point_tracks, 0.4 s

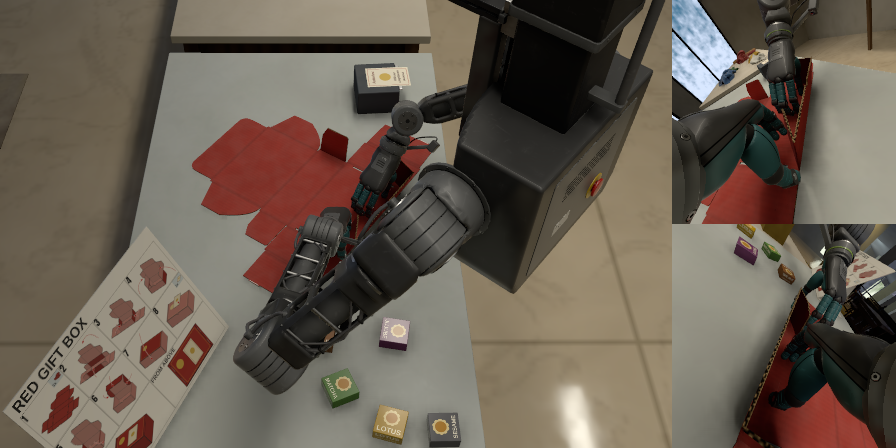R 97 -51 1861, -7 61 79, -59 61 -52, 60, tips 15 12 124, 21 85 126, 4 90 125, -12 91 122. L 18 38 1762, 12 53 84, -8 85 -52, 61, tips 15 -9 124, 21 -85 126, 4 -85 125, -12 -86 122. Base. Camera 1416, 1 -64 -77
0: (381.5, 168.4, 1.766)
1: (385.0, 191.7, 1.882)
2: (365.9, 211.8, 1.840)
3: (0.015, 0.012, 0.124)
4: (0.021, 0.085, 0.126)
5: (0.004, 0.090, 0.125)
6: (-0.012, 0.091, 0.122)
10: (336.8, 211.1, 1.661)
11: (341.7, 255.4, 1.741)
12: (344.5, 224.7, 1.783)
13: (0.015, -0.009, 0.124)
14: (0.021, -0.085, 0.126)
15: (0.004, -0.085, 0.125)
16: (-0.012, -0.086, 0.122)
base: (0.000, 0.000, 0.000)

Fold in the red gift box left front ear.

0: (382.9, 172.1, 1.774)
1: (387.9, 193.4, 1.893)
2: (366.5, 216.4, 1.846)
3: (0.015, 0.004, 0.124)
4: (0.021, 0.089, 0.126)
10: (334.5, 184.3, 1.615)
11: (339.8, 236.5, 1.677)
12: (338.5, 209.2, 1.731)
14: (0.021, -0.085, 0.125)
15: (0.005, -0.084, 0.125)
